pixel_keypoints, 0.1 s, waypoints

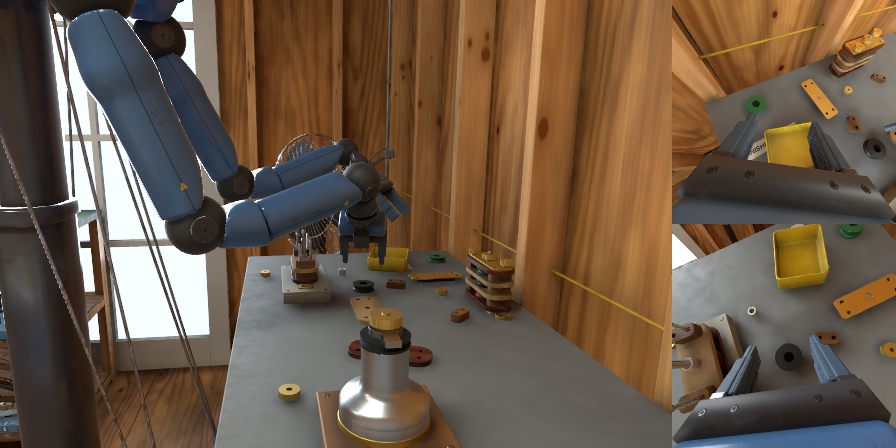R 62 72 1104, 6 68 73, 99 3 -11, 70. L 167 -30 1307, 63 75 -21, -50 19 -85, 70. Base. Camera 1227, 0 -98 -20

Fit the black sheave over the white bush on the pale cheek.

R524504504506557504546559503 L532433500 B500500500
